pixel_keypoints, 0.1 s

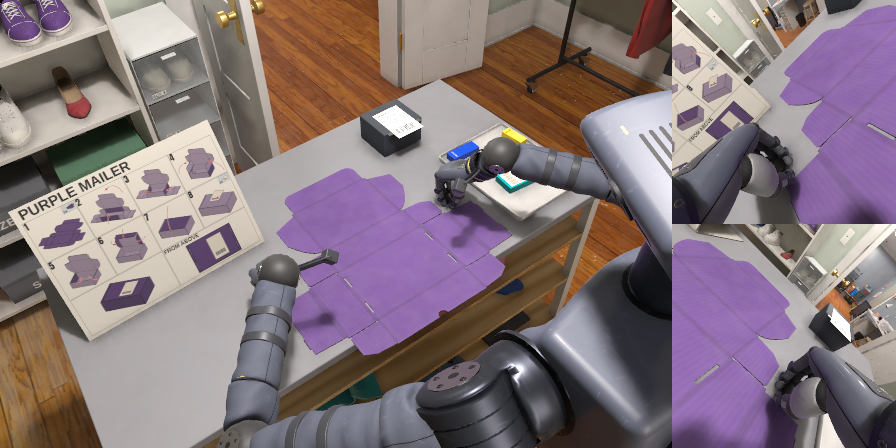R 263 -50 1355, 8 68 73, -67 -51 54, 2, tips 15 39 124, 21 56 126, 4 56 125, -12 57 122, -28 59 109. L -107 146 1214, 9 68 73, 38 65 -65, 5, tips 15 -37 124, 21 -57 125, 4 -56 125, -13 -57 122, -28 -59 109. Base. Camera 988, -8 -68 -73

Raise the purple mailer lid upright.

R615410501616472499606463502t500496500i500501500m500501500l500500500 L439548501449608503446599499t500498500i500501500m500501500r500500500l500499500 B500500500
